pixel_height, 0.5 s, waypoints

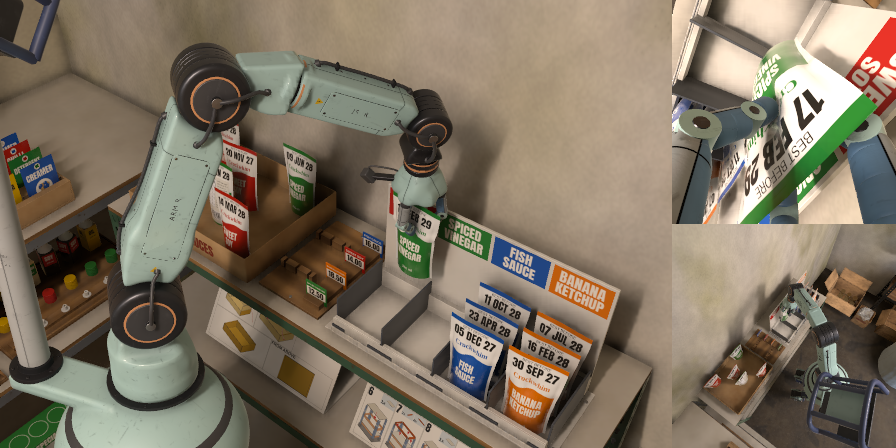R 141 882 1050, 1 99 15, 63 -12 77, 10, tips 0 -13 147, 9 7 147, -12 7 146. Base. Camera 1146, 0 64 77, 100 1 0

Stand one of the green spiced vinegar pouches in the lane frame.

R446272173500500499490t500506497i493494496m506496497 B500500500
